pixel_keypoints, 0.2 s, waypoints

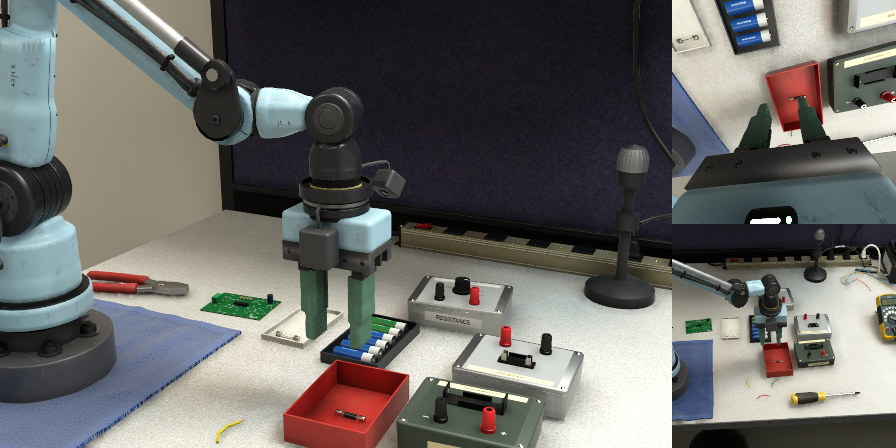R 2 104 779, 2 96 29, 88 12 -45, 39. Camera 421, -1 -95 -30

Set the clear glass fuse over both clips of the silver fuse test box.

R480453566461608561504621566
